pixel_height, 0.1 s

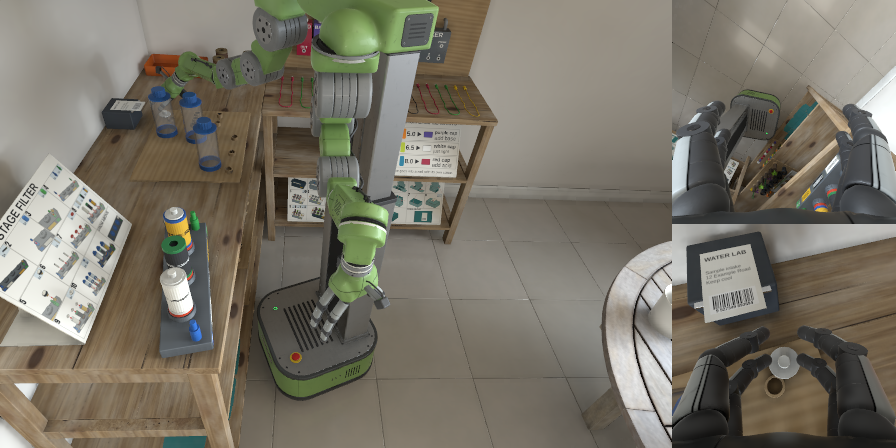R -660 894 1634, -65 74 14, 20 0 98, 30, tips 18 -23 146, 18 23 147, -18 23 146, -18 -23 147. L 83 742 526, 0 100 0, -81 0 -58, 126, tips 18 74 147, 18 -74 147, -18 -74 147, -18 74 147. Base. Camera 965, 5 68 73, 100 -8 0

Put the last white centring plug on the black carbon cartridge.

R160105056500500500498t500502500i500498500m500498500r500502500 L348312222 B500500500
